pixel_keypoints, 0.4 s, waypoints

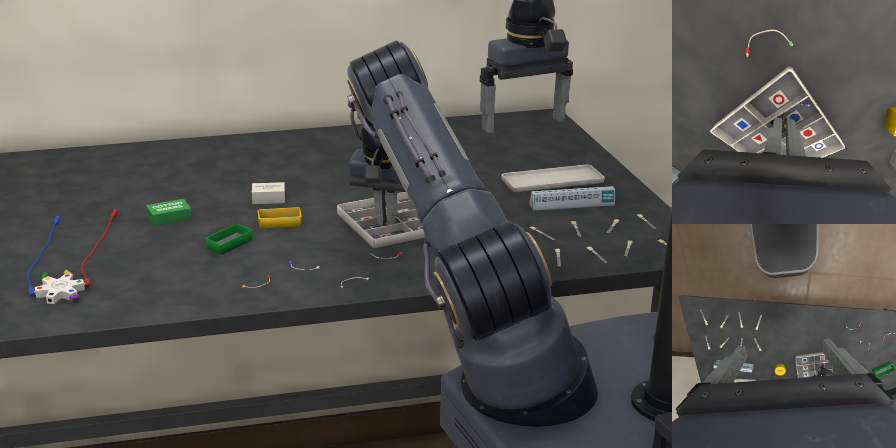R 283 -160 1687, 1 90 43, -94 16 -31, 110. L 88 -12 1939, 6 81 58, -95 -13 29, 6. Camera 856, -1 -90 -43

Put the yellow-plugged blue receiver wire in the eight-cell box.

R689224500 L547360489531447492568454486
